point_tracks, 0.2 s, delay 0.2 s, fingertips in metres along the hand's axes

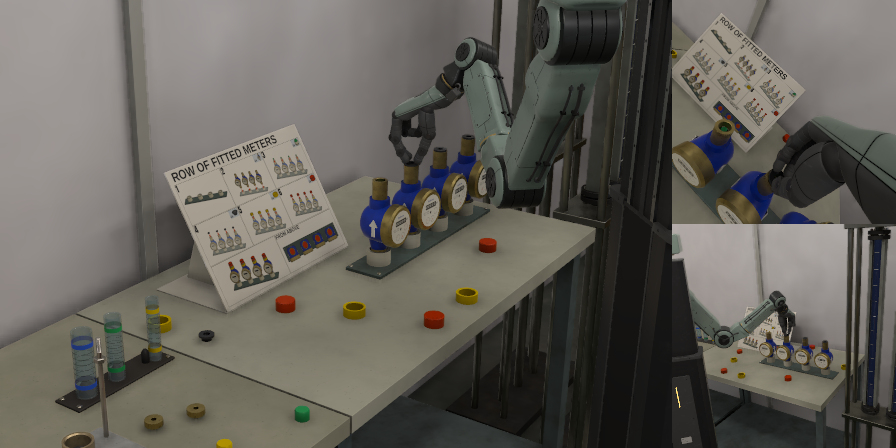R 166 -150 2356, -2 92 39, -91 -18 38, 7, tips 19 42 149, 30 67 149, 8 69 149, -14 48 80. Base. Camera 941, 0 -93 -37
0: (413.6, 101.6, 2.309)
1: (416.6, 155.4, 2.350)
2: (405.2, 153.4, 2.361)
3 thumb: (0.019, 0.042, 0.149)
4 index: (0.030, 0.067, 0.149)
5 middle: (0.008, 0.069, 0.149)
6 ring: (-0.014, 0.048, 0.080)
base: (0.000, 0.000, 0.000)

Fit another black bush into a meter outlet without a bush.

0: (412.9, 98.0, 2.306)
1: (417.4, 152.2, 2.346)
2: (404.1, 150.1, 2.358)
3 thumb: (0.020, 0.042, 0.149)
4 index: (0.032, 0.076, 0.152)
5 middle: (0.008, 0.071, 0.150)
